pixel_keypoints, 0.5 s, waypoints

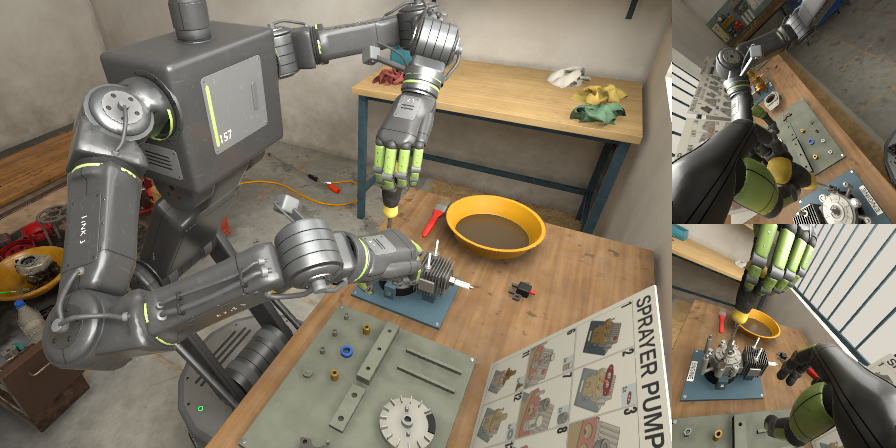R 78 81 663, 15 58 80, 82 -52 22, 46, tips 15 16 124, 23 77 125, 6 77 125, -10 40 66, -21 39 59. L 95 -79 728, 2 80 60, 49 -53 69, 24, tips 16 -27 124, 21 -65 125, 4 -66 125, -13 -60 121, -28 -62 109. Base. Camera 1476, -2 -80 -60

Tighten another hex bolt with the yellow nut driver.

R543512499532594500566560500t500499500i499500500m500500500r500501499l500500499 L559322494559419488551430502t502474491i499517495m501509496r500499500l500500500 B500500500
